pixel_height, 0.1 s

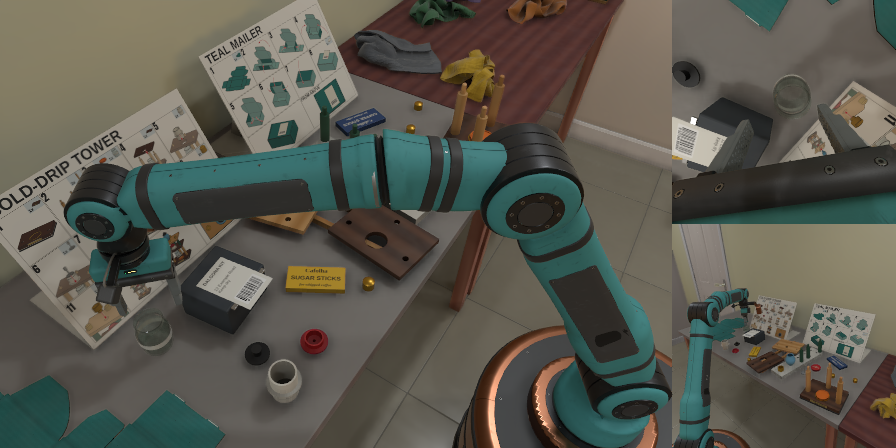R -307 705 504, 1 100 0, -97 1 -23, 78. Camera 821, 0 72 70, 100 0 0

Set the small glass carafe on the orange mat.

R141309108500500500500
